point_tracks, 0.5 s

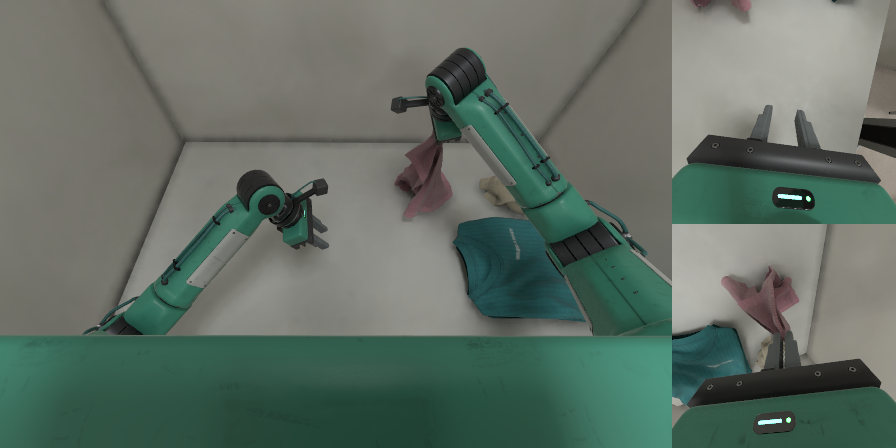R 240 -213 678, 21 12 97, -15 -98 15, 4. L -32 30 686, 50 41 76, 9 85 -52, 34. Base. Head 0 57. Camera 1597, 0 -54 -84
0: (445.2, 106.2, 0.562)
1: (438.3, 136.9, 0.676)
2: (436.2, 127.5, 0.680)
10: (289.9, 213.9, 0.594)
11: (322.2, 245.9, 0.672)
12: (320.6, 226.0, 0.700)
base: (0.000, 0.000, 0.000)
head: (0.002, 1.001)

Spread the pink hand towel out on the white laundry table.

0: (450.0, 72.5, 0.478)
1: (430.8, 104.6, 0.598)
2: (429.2, 95.0, 0.597)
10: (266.6, 205.9, 0.578)
11: (308.5, 233.7, 0.655)
12: (304.3, 213.0, 0.683)
